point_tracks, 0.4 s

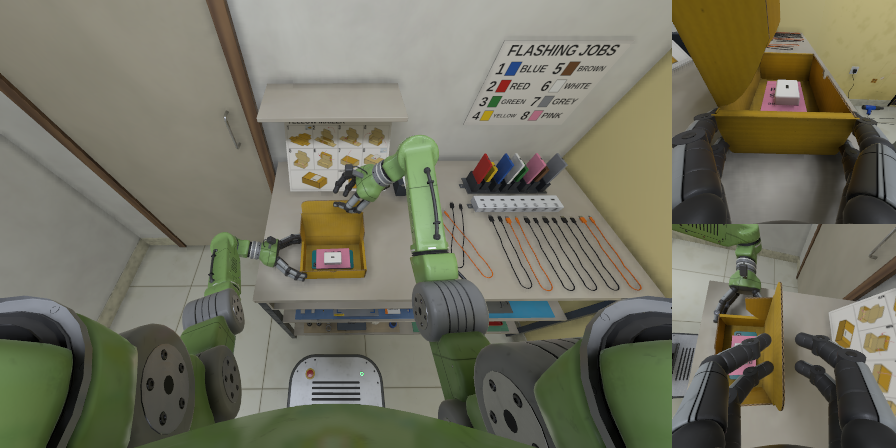R 18 -74 689, -61 28 74, -2 -94 34, 26, tips 19 -21 147, 18 21 147, -18 21 146, -18 -21 146. L -113 115 836, 94 17 30, 3 83 -56, 126, tips 18 76 145, 18 -73 146, -18 -72 147, -18 74 146. Base. Head 0 56. Camera 795, 0 -56 -83
0: (370.7, 180.1, 0.600)
1: (341.3, 204.6, 0.681)
2: (340.8, 190.3, 0.697)
3: (0.019, -0.021, 0.147)
4: (0.018, 0.021, 0.147)
5: (-0.018, 0.021, 0.146)
6: (-0.018, -0.021, 0.146)
10: (267.9, 251.1, 0.800)
11: (301.7, 275.5, 0.795)
12: (303.8, 237.8, 0.876)
13: (0.018, 0.076, 0.145)
14: (0.018, -0.073, 0.146)
15: (-0.018, -0.072, 0.147)
16: (-0.018, 0.074, 0.146)
base: (0.000, 0.000, 0.000)
head: (0.000, 0.978)

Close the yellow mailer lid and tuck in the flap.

0: (365.5, 187.3, 0.621)
1: (337.5, 210.0, 0.703)
2: (337.2, 196.1, 0.718)
5: (-0.018, 0.021, 0.147)
10: (267.9, 251.0, 0.800)
11: (301.7, 274.2, 0.798)
12: (303.8, 238.9, 0.874)
13: (0.019, 0.061, 0.149)
14: (0.018, -0.047, 0.152)
15: (-0.018, -0.042, 0.153)
16: (-0.018, 0.040, 0.153)
